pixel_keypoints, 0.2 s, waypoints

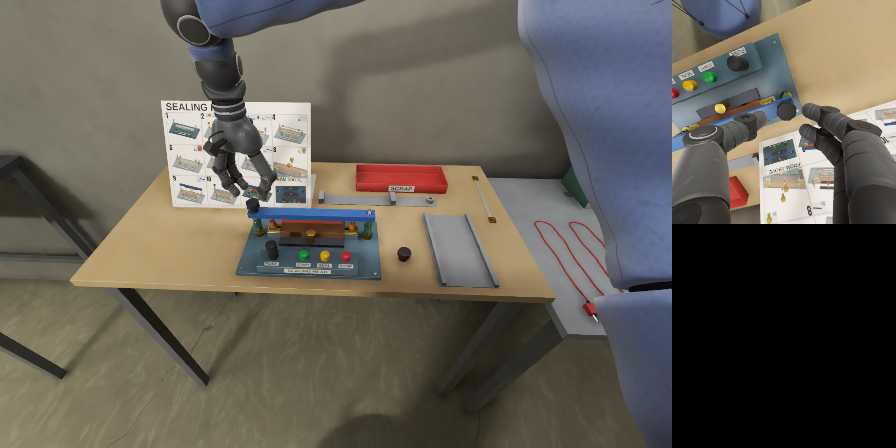R -203 -83 685, 0 73 68, -90 -30 32, 44, tips 0 -34 176, 15 33 178, -15 32 178. Base. Head -4 43. Camera 576, 0 -72 -69

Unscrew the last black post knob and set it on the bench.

R405397536426468531406455534t500500500i500501500m500500500 B500500500
